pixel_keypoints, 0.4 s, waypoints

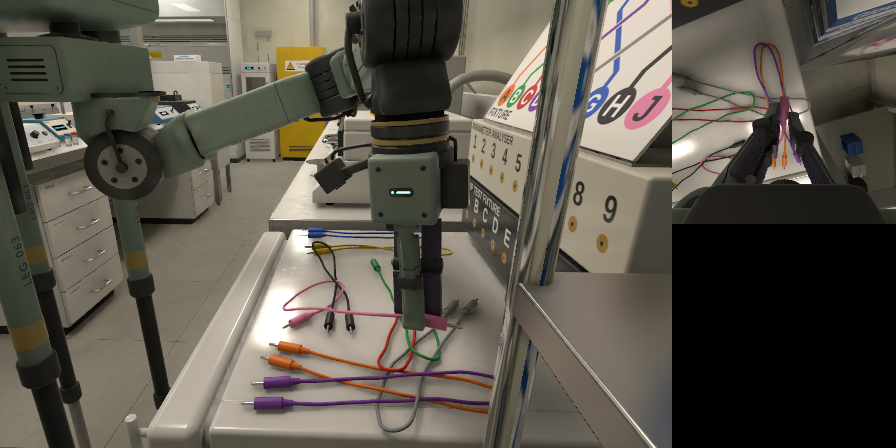R 75 77 382, 9 95 30, -35 31 -88, 11. Base. Camera 309, 0 -94 -33

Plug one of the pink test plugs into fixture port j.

R674479541666643535673660558 B500500500
